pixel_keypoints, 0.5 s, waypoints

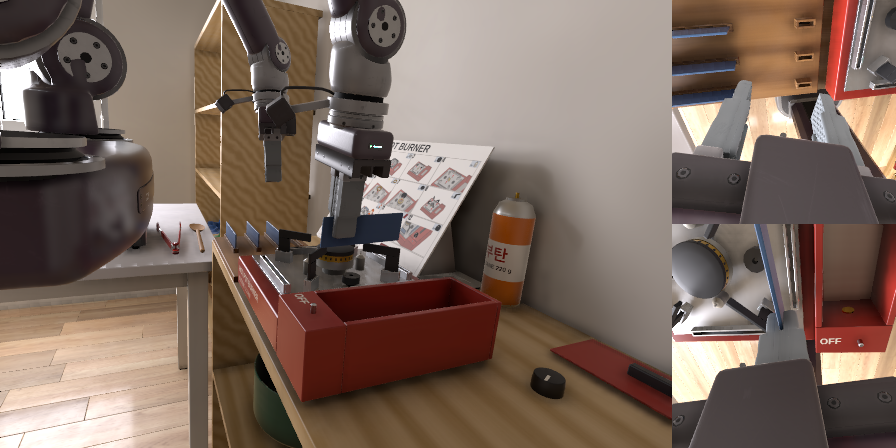R 8 3 485, -11 94 33, 46 34 -82, 2. L -122 -94 757, 1 100 9, 20 8 -98, 55. Base. Camera 262, 7 -97 -22

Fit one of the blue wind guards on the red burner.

R513411552503548520508554526 L427334536424427557425422551 B500500500
